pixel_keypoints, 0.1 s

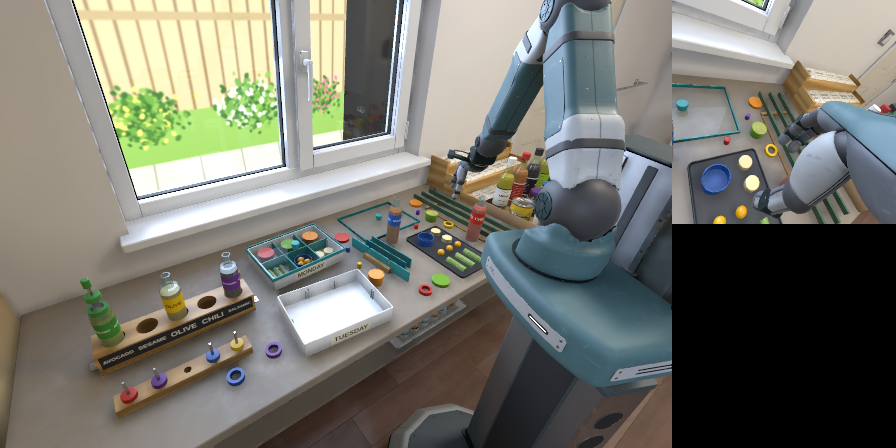R 390 -112 1121, -19 80 56, 28 -51 82, 63, tips 15 8 124, 22 86 126, 4 86 125. Base. Camera 1518, 2 -85 -53

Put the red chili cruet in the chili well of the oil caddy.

R632398500617457496617439504t500500500i500500500m500501500 B500500437
